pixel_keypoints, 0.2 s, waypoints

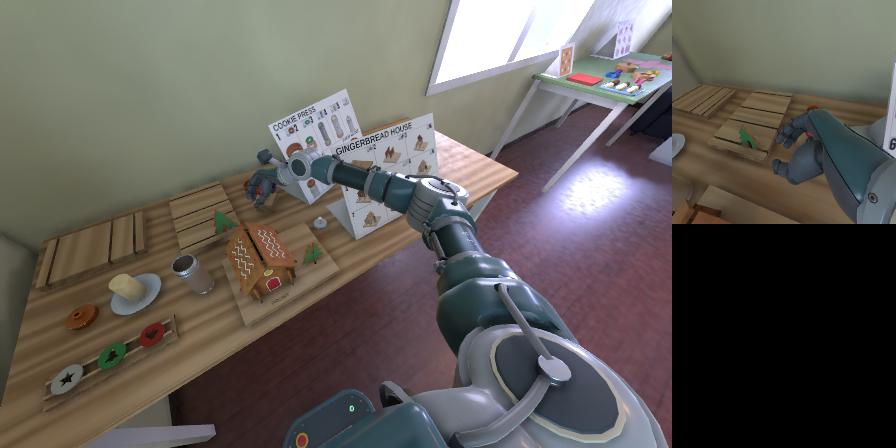R -247 -73 681, -54 76 35, -55 -64 53, 24, tips 15 27 124, 24 66 125, 6 66 125, -10 40 66, -21 39 59. Base. Head -26 49. Camera 599, 0 -66 -75

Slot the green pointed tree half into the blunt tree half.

R420416521404469515401460508t500501500m499500500r500500500l500500500 B500500500
